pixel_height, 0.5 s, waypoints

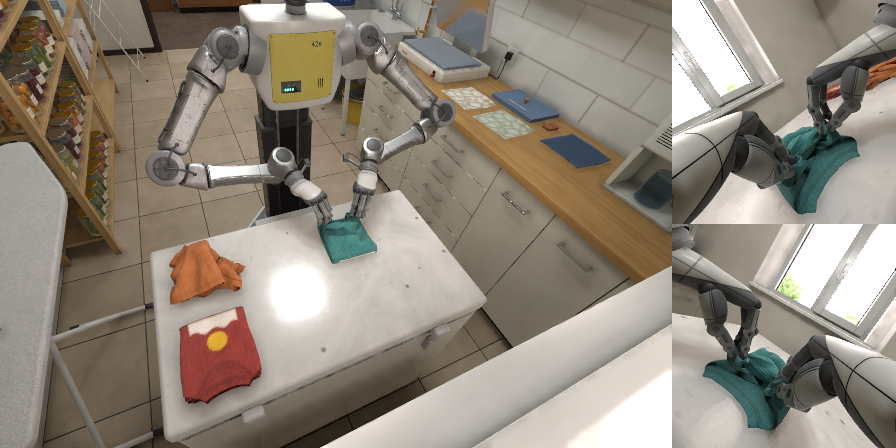R 30 770 708, 40 87 -30, 55 -49 -68, 0, tips 19 51 132, 25 61 137, 5 59 137, -11 52 131. L 129 770 740, -15 87 -48, 6 49 87, 0, tips 17 -43 135, 26 -56 136, 6 -52 136, -11 -51 131. Base. Camera 829, 6 74 66, 100 -9 0

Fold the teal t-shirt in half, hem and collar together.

R324218058500500499501t501513494i498484494m501491496r500499500 L354212059499500500500t507454473i492528486m499515491r500500500 B500500500
